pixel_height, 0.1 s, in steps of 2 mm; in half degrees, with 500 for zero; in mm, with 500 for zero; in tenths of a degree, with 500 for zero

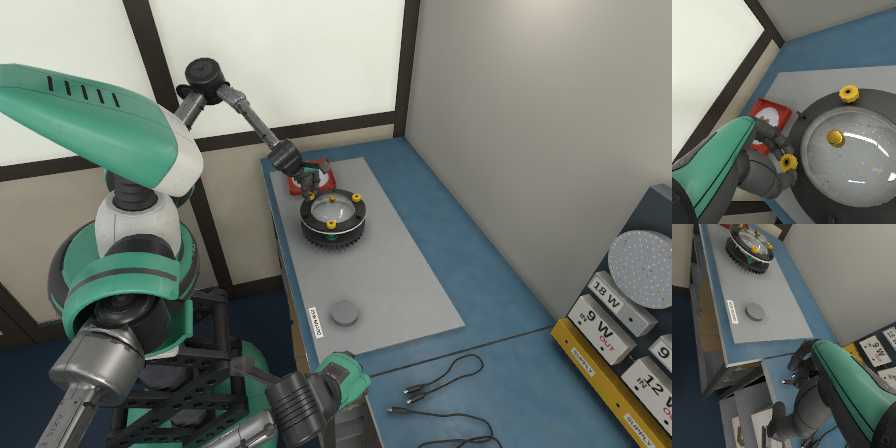R -13 650 291, 1 100 1, 50 -1 87, 30, tips 16 16 107, 16 78 107, 6 43 74, -10 40 66, -21 39 60. L -87 698 910, -1 100 1, -34 1 -94, 18, tips 15 -30 124, 24 -63 126, 6 -64 125, -10 -43 56, -22 -41 51. Base. Camera 1605, -1 67 74, 100 1 0

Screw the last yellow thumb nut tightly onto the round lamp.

R333396478500500500501t500499501i500501500m500500500l500500500 L308194453499558500485t501488497i499508498m500508497r500501500l501501500 B500500500
